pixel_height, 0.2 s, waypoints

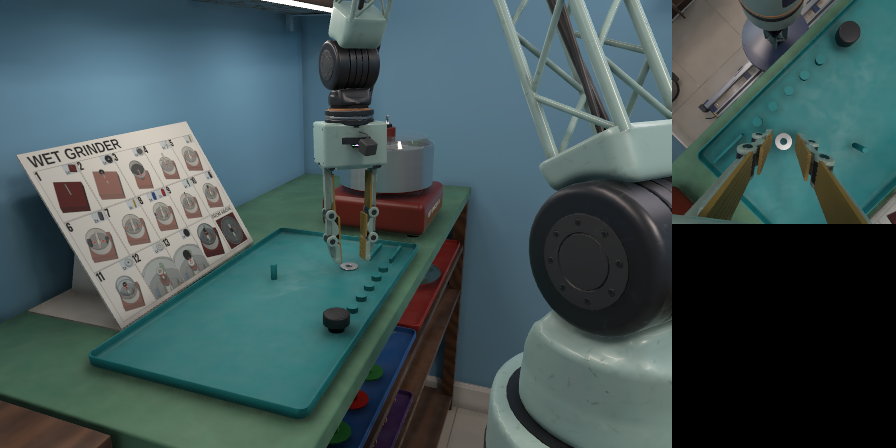R 27 360 955, 1 100 -5, -96 0 -28, 45. Base. Camera 408, 0 31 95, 100 0 0

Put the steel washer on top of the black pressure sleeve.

R350255032500500500500
